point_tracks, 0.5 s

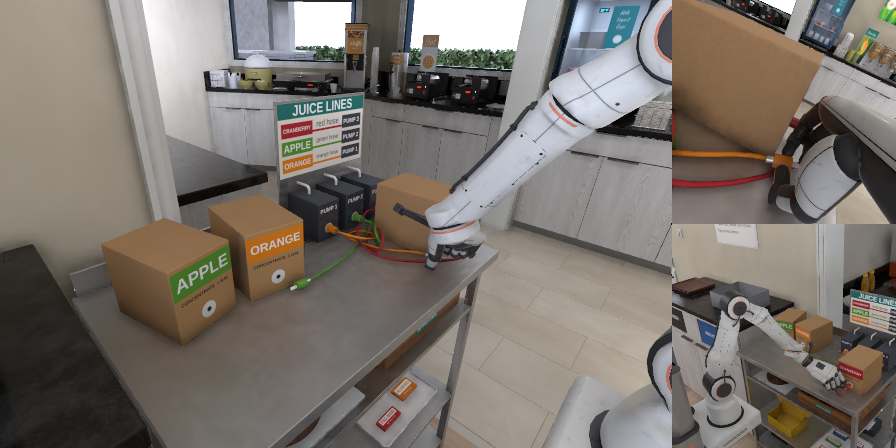R 261 92 969, -8 70 71, 61 -53 59, 2, tips 25 50 154, 26 85 155, 9 62 96, -14 57 85, -30 57 77. Base. Camera 504, 2 -90 -44
0: (449.5, 226.4, 0.884)
1: (433.6, 260.9, 0.963)
2: (437.5, 255.9, 0.976)
3: (0.025, 0.050, 0.154)
4: (0.026, 0.085, 0.155)
5: (0.009, 0.062, 0.096)
6: (-0.014, 0.057, 0.085)
7: (-0.030, 0.057, 0.077)
base: (0.000, 0.000, 0.000)

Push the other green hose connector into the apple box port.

0: (448.3, 222.4, 0.861)
1: (432.0, 258.0, 0.940)
2: (435.9, 253.6, 0.951)
3: (0.026, 0.063, 0.148)
4: (0.028, 0.073, 0.150)
5: (0.009, 0.064, 0.090)
6: (-0.015, 0.060, 0.080)
7: (-0.030, 0.059, 0.073)
